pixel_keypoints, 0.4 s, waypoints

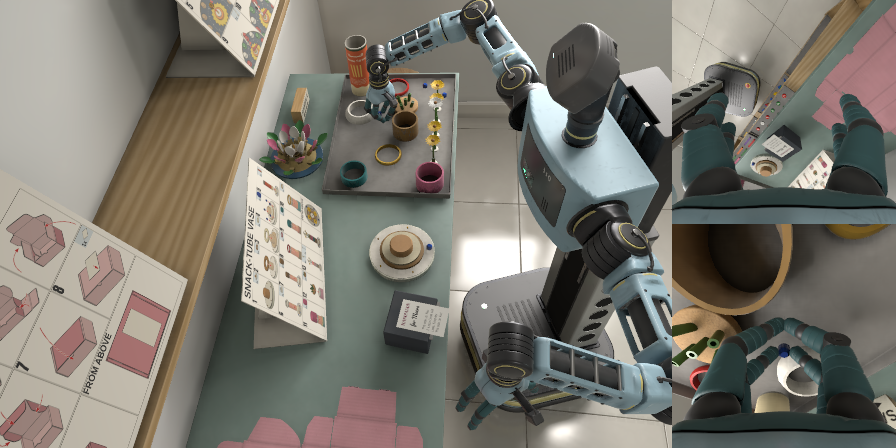R 148 -350 1841, 13 56 82, -86 47 -18, 0, tips 19 -6 131, 19 7 130, -19 14 131, -19 -14 131. L 293 314 1040, 14 56 81, -88 45 -16, 112, tips 19 66 131, 19 -66 131, -19 -66 131, -19 66 131. Base. Camera 1362, -14 -56 -81

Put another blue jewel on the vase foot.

R543284458548326461543331459t500502499i500496499m500494498r500507498 L667721500629783500689730500 B500500500
